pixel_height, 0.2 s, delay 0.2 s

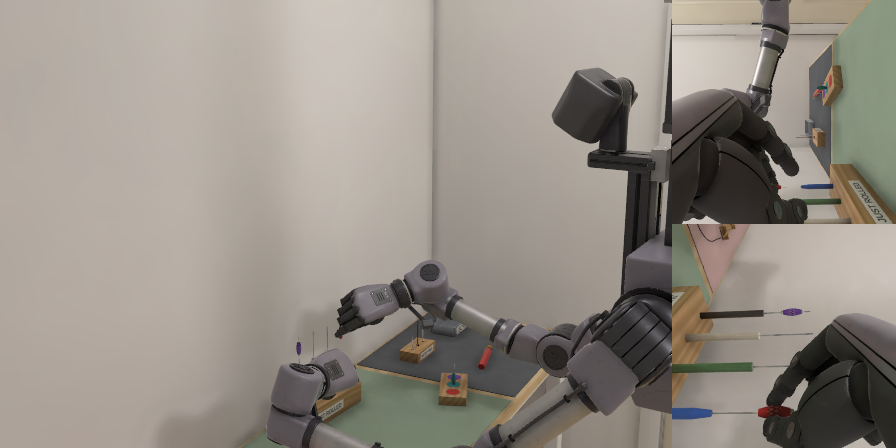R 0 716 1899, -72 60 34, -58 -26 -78, 0, tips 15 35 124, 21 55 125, 5 43 67, -12 42 60, -27 39 54. L -23 740 1653, -22 55 81, -87 27 -42, 9, tips 15 -29 124, 22 -63 126, 5 -44 74, -11 -40 66, -27 -37 59. Base. Camera 882, 0 24 97, 100 2 0

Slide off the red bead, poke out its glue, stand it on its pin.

R340331163500500500501t501506499i500495498m500500500r500500500l500500500 L329387142500500500501t500500500i500500499m500500500r500500499l500500500 B500500500
